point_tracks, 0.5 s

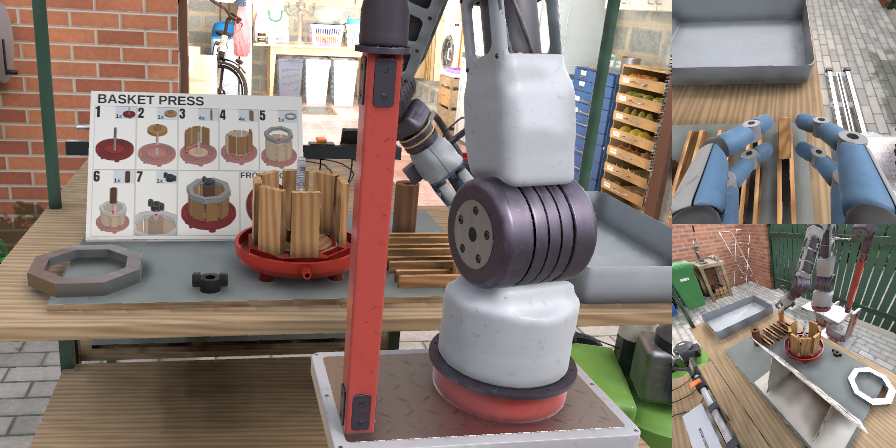R 230 -23 1156, 60 72 35, 16 32 -93, 25, tips 18 -20 147, 18 21 146, -18 21 147, -18 -22 146. Base. Camera 472, 5 -95 -31
0: (432.3, 156.0, 1.114)
1: (466.6, 205.7, 1.177)
2: (475.8, 213.6, 1.136)
3: (0.018, -0.020, 0.147)
4: (0.018, 0.021, 0.146)
5: (-0.018, 0.021, 0.147)
6: (-0.018, -0.022, 0.146)
base: (0.000, 0.000, 0.000)

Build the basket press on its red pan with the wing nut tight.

0: (431.2, 169.2, 1.121)
1: (467.0, 219.4, 1.176)
2: (472.6, 224.4, 1.151)
3: (0.018, -0.010, 0.147)
4: (0.018, 0.012, 0.146)
5: (-0.018, 0.012, 0.147)
6: (-0.018, -0.014, 0.146)
